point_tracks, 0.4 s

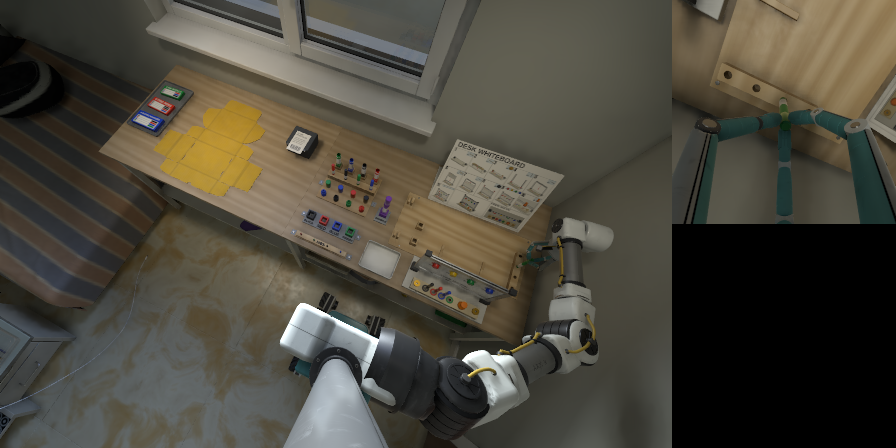R 763 141 1152, 1 36 93, 49 -81 31, 8, tips 0 -9 200, 10 6 201, -9 6 200. Base. Camera 1252, -1 -36 -93
0: (552.2, 251.1, 1.040)
1: (530.2, 262.5, 1.147)
2: (532.3, 256.3, 1.156)
3: (0.000, -0.009, 0.200)
4: (0.010, 0.006, 0.201)
5: (-0.009, 0.006, 0.200)
base: (0.000, 0.000, 0.000)

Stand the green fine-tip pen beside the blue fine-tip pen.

0: (558.8, 245.7, 0.973)
1: (535.4, 257.6, 1.081)
2: (536.3, 252.7, 1.088)
3: (0.000, -0.002, 0.197)
4: (0.003, 0.000, 0.198)
5: (-0.002, 0.000, 0.197)
